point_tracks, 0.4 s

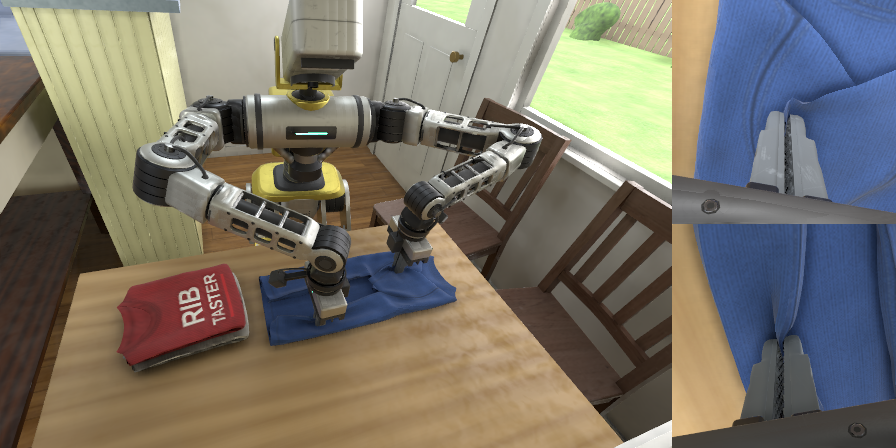R -33 190 705, -11 72 69, -32 -68 66, 3. L 149 102 833, -12 71 69, 32 69 -65, 3. Base. Camera 1395, 9 -77 -64
0: (324.1, 281.0, 0.622)
1: (320.5, 321.7, 0.697)
2: (317.1, 311.9, 0.712)
10: (410.7, 230.7, 0.750)
11: (399.3, 269.2, 0.825)
12: (395.2, 262.0, 0.840)
base: (0.000, 0.000, 0.000)

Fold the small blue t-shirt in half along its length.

0: (320.2, 267.0, 0.634)
1: (320.3, 316.0, 0.692)
2: (317.0, 307.9, 0.709)
10: (408.6, 221.3, 0.752)
11: (399.8, 263.7, 0.819)
12: (395.9, 258.0, 0.834)
